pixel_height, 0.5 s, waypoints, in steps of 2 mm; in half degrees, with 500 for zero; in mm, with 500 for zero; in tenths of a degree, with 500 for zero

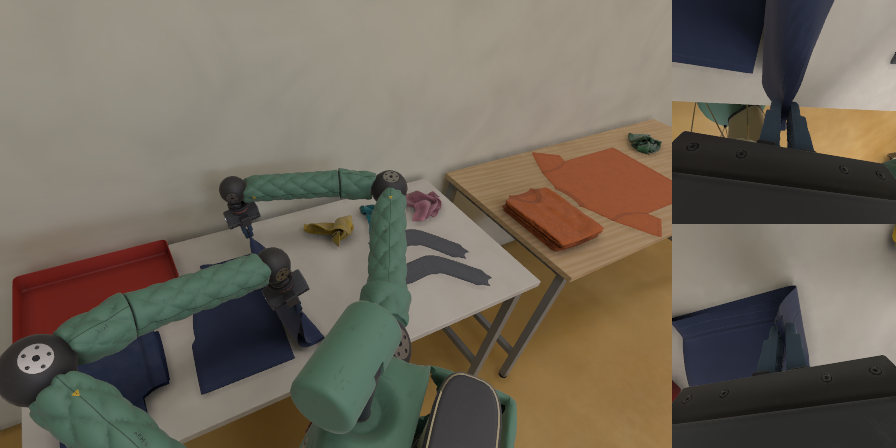R -218 1060 1168, 18 98 10, 86 -21 47, 6. L -28 979 785, 28 95 16, 83 -32 46, 9. Base. Camera 1990, 6 65 76, 100 -9 0

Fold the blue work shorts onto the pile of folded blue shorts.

R235238460502500496501 L267322496503500493496 B500500500
